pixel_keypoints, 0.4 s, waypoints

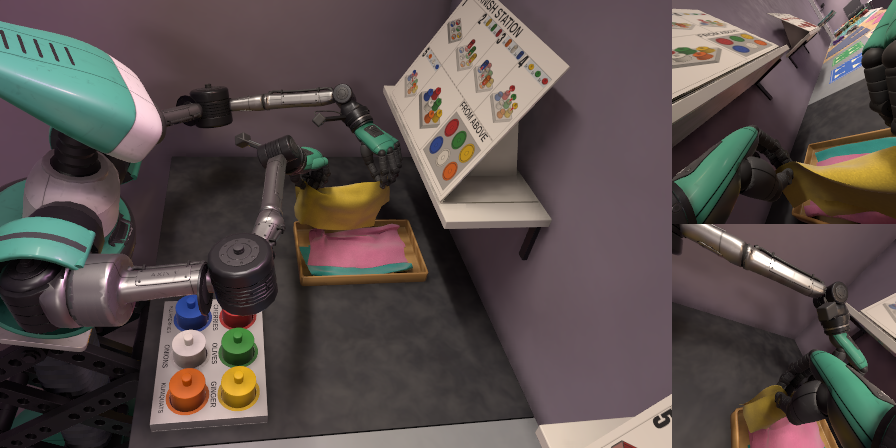R -74 -92 1281, 1 63 78, 48 -68 55, 0, tips 16 43 122, 21 58 125, 4 57 124, -12 54 122, -28 55 109. L 108 -101 1314, 17 91 39, -63 -20 75, 0, tips 16 -42 122, 22 -57 126, 5 -57 124, -13 -51 122, -28 -53 109. Base. Camera 1694, 10 -77 -64

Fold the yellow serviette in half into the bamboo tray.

R455367514452435503457426508t501512495i499489496m500496498r500499500l500501500 L534359486531429497537432498t501486494i499513495m500504498r500500500l500500500 B500500500
